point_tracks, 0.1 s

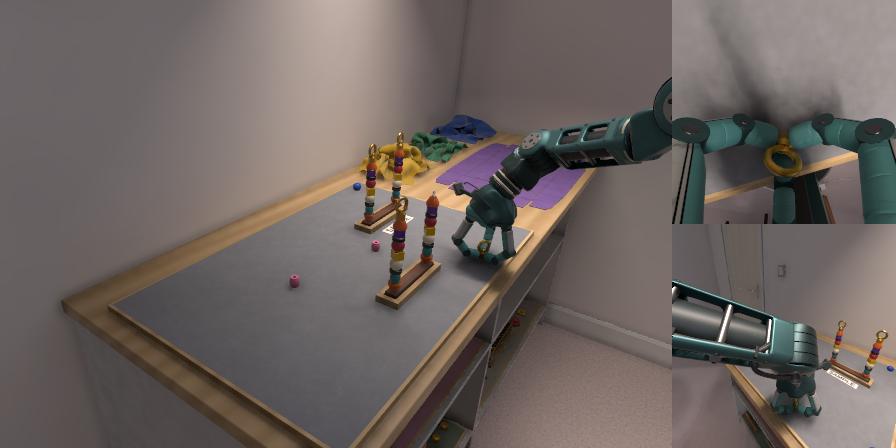R 300 69 991, -3 86 50, 100 -1 7, 12, tips 0 -15 136, 12 7 136, -13 7 135. Base. Camera 510, 2 -90 -44
0: (491.8, 205.1, 0.931)
1: (473.1, 256.6, 0.990)
2: (488.4, 256.4, 0.992)
3: (0.000, -0.015, 0.136)
4: (0.012, 0.007, 0.136)
5: (-0.013, 0.007, 0.135)
base: (0.000, 0.000, 0.000)

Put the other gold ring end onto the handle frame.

0: (489.2, 193.0, 0.923)
1: (473.5, 245.5, 0.983)
2: (483.1, 245.5, 0.984)
3: (0.000, -0.012, 0.134)
4: (0.007, 0.004, 0.133)
5: (-0.008, 0.005, 0.133)
